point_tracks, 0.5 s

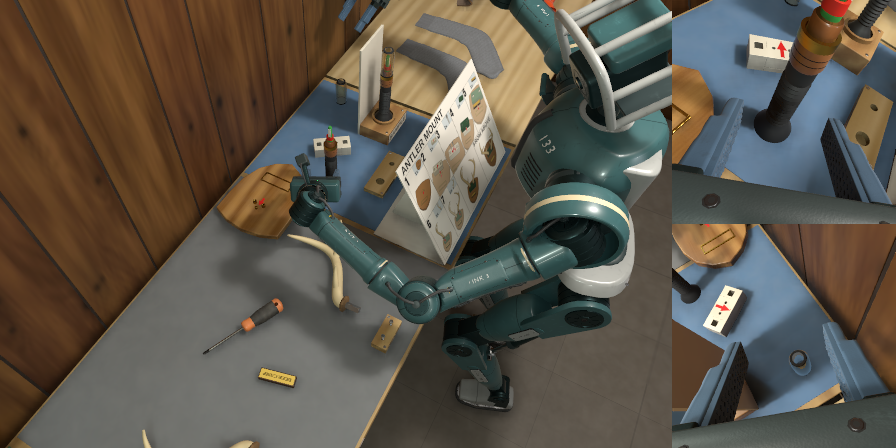R 41 -541 1524, -55 78 29, -63 -62 46, 58. L -33 -121 1392, 14 -43 89, 99 2 -14, 60. Base. Camera 1187, -1 -58 -82
0: (375.9, -20.6, 1.490)
1: (359.7, 26.8, 1.506)
2: (340.9, 13.6, 1.542)
10: (313.2, 192.2, 1.285)
11: (337.8, 173.6, 1.387)
12: (305.6, 173.4, 1.398)
base: (0.000, 0.000, 0.000)

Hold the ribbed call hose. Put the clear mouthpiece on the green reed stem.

0: (386.8, 8.9, 1.607)
1: (372.0, 52.1, 1.616)
2: (353.1, 39.7, 1.650)
10: (303.9, 190.9, 1.312)
11: (337.0, 171.8, 1.398)
12: (306.8, 164.3, 1.416)
